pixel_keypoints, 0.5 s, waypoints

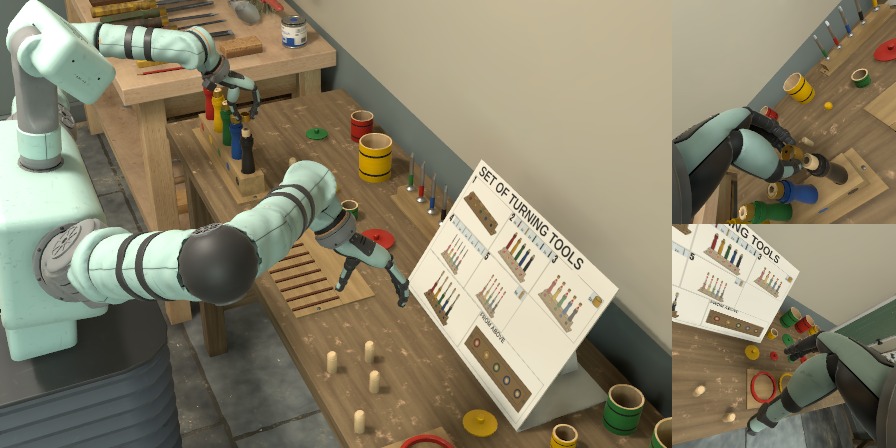R 54 105 1368, 0 81 58, 97 15 -21, 81, tips 13 -10 103, 18 89 104, 3 90 105. L -203 -243 1962, 1 81 58, -88 28 -37, 15, tips 13 -26 104, 20 -54 105, 5 -54 105. Base. Camera 1146, 0 -81 -58

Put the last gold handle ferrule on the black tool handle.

R536507500503591500565608500t500500500 L405263499404339501413335498t501489497i499506499m500506498 B500501500
